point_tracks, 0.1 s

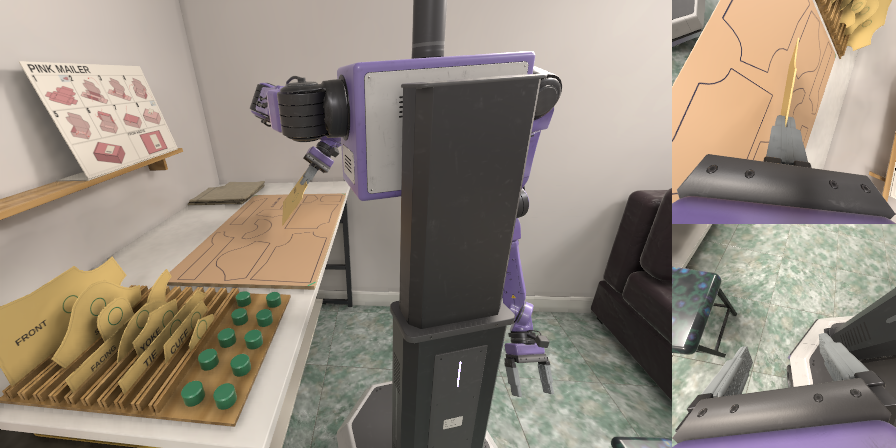R 545 461 890, 3 95 -30, -97 -4 -22, 94. L -113 -149 1149, -52 85 -9, -79 -51 -33, 1. Base. Camera 1286, -7 -91 -41
0: (522.5, 342.9, 0.925)
1: (548.2, 387.5, 0.902)
2: (513.8, 390.5, 0.877)
10: (320.9, 153.7, 1.160)
11: (301.0, 179.9, 1.145)
12: (305.9, 183.2, 1.152)
base: (0.000, 0.000, 0.000)

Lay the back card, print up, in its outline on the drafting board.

0: (522.5, 342.9, 0.925)
1: (548.2, 387.5, 0.902)
2: (513.8, 390.6, 0.877)
10: (334.3, 159.2, 1.189)
11: (311.5, 182.3, 1.193)
12: (315.7, 185.8, 1.197)
